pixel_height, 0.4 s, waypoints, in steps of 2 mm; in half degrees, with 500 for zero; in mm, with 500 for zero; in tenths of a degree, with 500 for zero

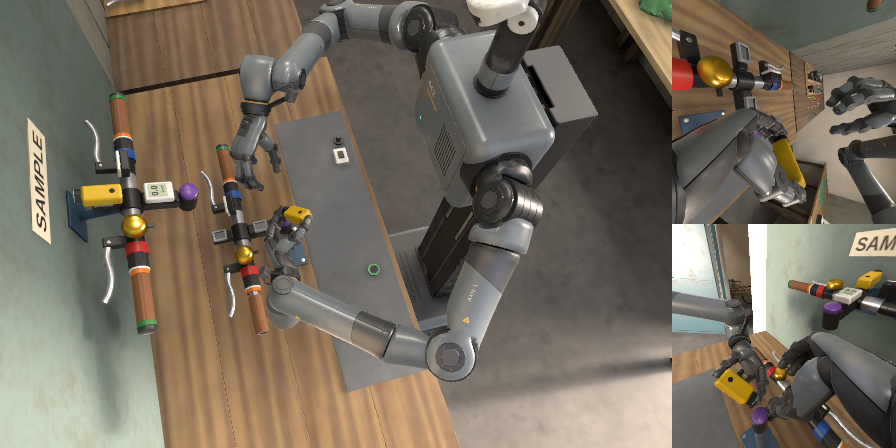R -124 1007 567, 35 85 -41, -64 -10 -76, 44, tips 17 17 123, 26 77 124, 6 77 124, -13 40 66. L -61 1078 498, 47 -17 86, 63 -62 -47, 75, tips 17 -1 124, 28 -93 125, 6 -93 125, -13 -42 56. Base. Camera 2210, 3 91 41, 100 -3 0

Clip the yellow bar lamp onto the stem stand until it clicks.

R265175601500500500501t500500500i500500500m500500500r500500500 L273195578490496488485t502473499i499515500m500513499r500500500
